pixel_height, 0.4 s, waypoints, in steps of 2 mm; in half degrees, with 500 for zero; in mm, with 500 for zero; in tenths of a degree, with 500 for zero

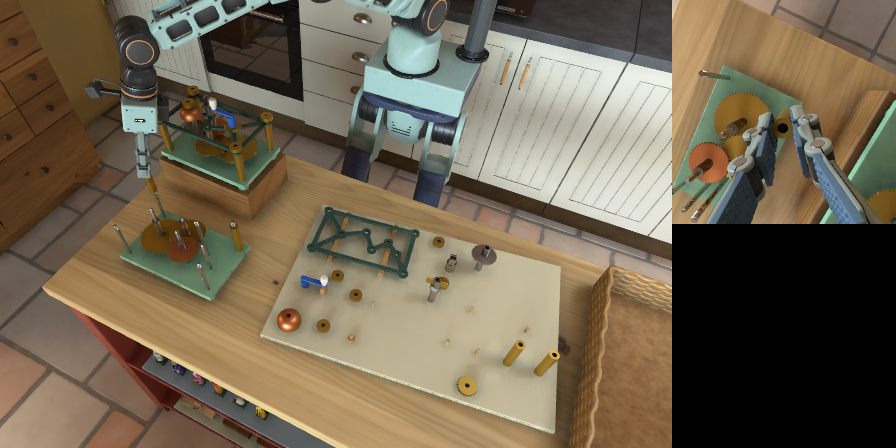R -403 688 722, -24 97 -7, -24 1 97, 16. Base. Camera 1703, 1 77 63, 100 -1 0

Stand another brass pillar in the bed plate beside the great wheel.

R149179485500500500484 B500500500
